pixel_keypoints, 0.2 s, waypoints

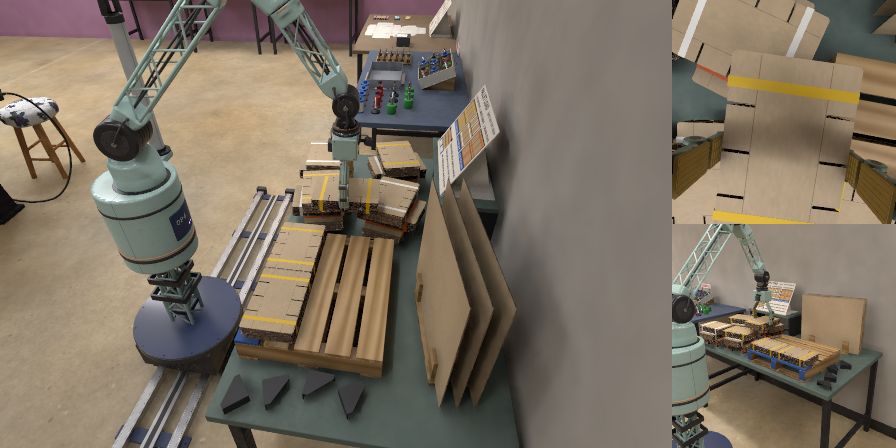R 39 -116 1461, 2 77 64, -13 64 -76, 150. Base. Camera 1055, -3 -78 -63

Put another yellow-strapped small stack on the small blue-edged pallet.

R512419470515444469510484472 B500500500
